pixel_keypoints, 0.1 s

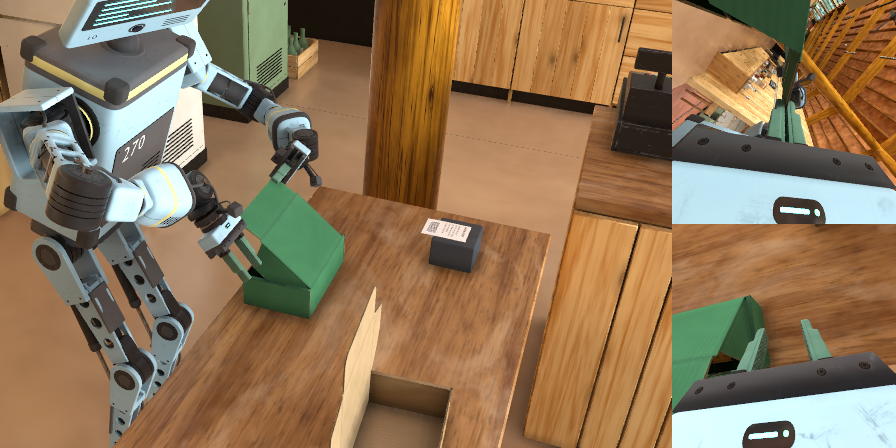R -185 96 1698, 57 78 25, -32 49 -81, 47. L -149 -106 1927, -33 49 -81, 53 -62 -59, 2. Base. Camera 1148, 4 -85 -53

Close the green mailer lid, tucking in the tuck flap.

R399498488433553498417584490 L456407502438434504436441502 B500500500
